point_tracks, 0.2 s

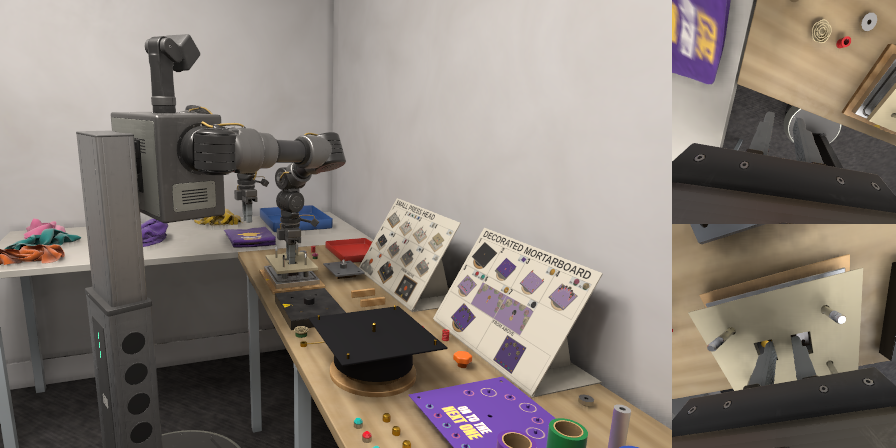R -156 125 1775, -1 97 23, 32 22 -92, 23. L -343 -21 1986, -1 97 23, 48 21 -85, 28. Base. Camera 611, 1 -97 -23
0: (289.5, 225.4, 1.747)
1: (288.4, 257.2, 1.795)
2: (291.4, 260.8, 1.755)
10: (245.6, 187.0, 1.958)
11: (248.7, 218.8, 1.965)
12: (244.6, 216.4, 2.006)
base: (0.000, 0.000, 0.000)

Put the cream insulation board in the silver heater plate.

0: (289.6, 228.0, 1.749)
1: (288.8, 260.1, 1.793)
2: (291.1, 262.9, 1.762)
10: (245.6, 186.9, 1.958)
11: (248.6, 218.8, 1.965)
12: (244.6, 216.3, 2.006)
